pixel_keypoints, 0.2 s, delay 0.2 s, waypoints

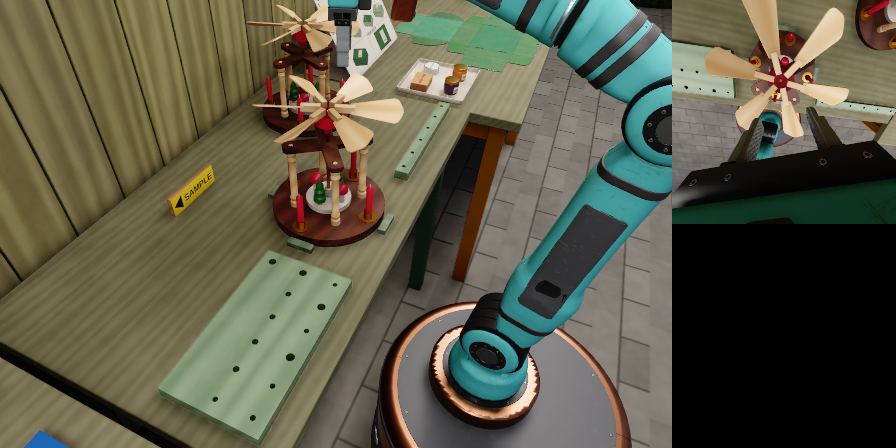R 15 -312 864, 0 73 68, 8 -68 73, 60. Camera 742, 0 -73 -68

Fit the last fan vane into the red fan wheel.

done
